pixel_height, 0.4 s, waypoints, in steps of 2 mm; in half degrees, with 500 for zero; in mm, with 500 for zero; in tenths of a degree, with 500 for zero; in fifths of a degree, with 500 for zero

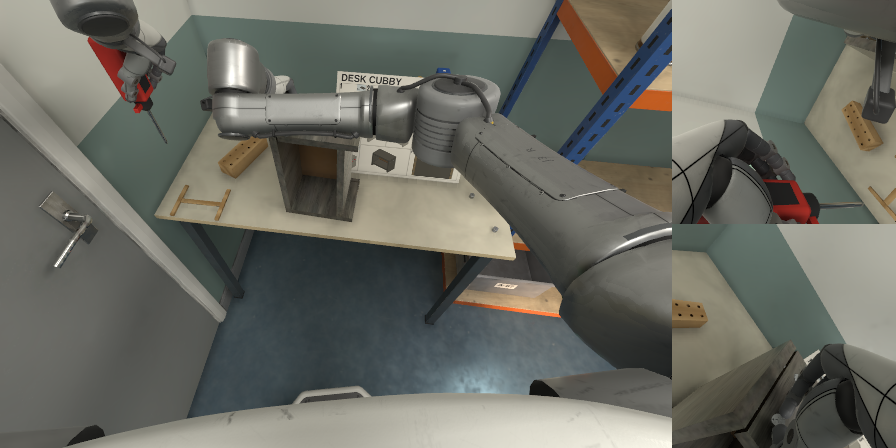R -101 467 583, 34 94 0, 5 -2 100, 0, tips 18 39 122, 19 63 123, 7 48 70, -11 45 62. L -347 322 509, -53 85 4, -13 -3 -99, 36, tips 14 -24 134, 26 -76 136, 7 -75 135, -10 -74 131. Base. Head -5 56. Camera 1573, 0 83 56, 100 0 0

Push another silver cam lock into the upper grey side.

R291124554500500500499t500504498i501496499m500500500r500500501 L139085626500500500485t516449475i496533487m499514495r500509497 B500500500
